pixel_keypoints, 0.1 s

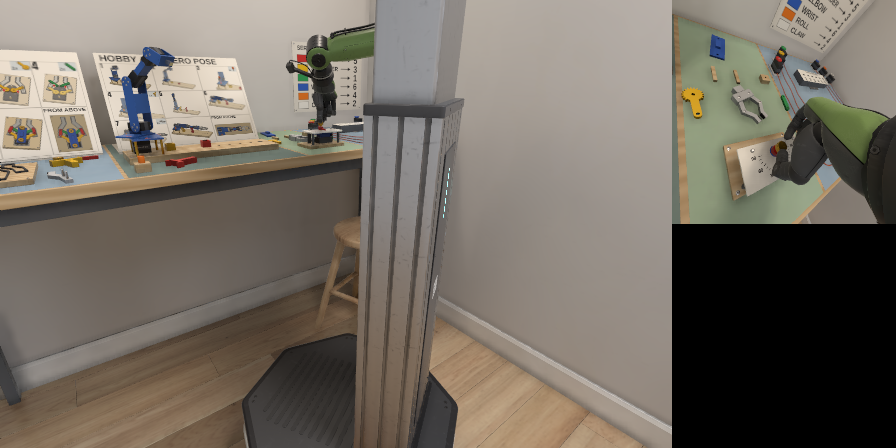R -43 -313 1125, 0 94 35, 17 -34 92, 10, tips 18 29 107, 18 64 108, 6 44 73, -10 41 66. Base. Camera 990, 0 -93 -37

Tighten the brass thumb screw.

R484290500486351505484351497t500500500i500499500m500500501r500500500 B500500500
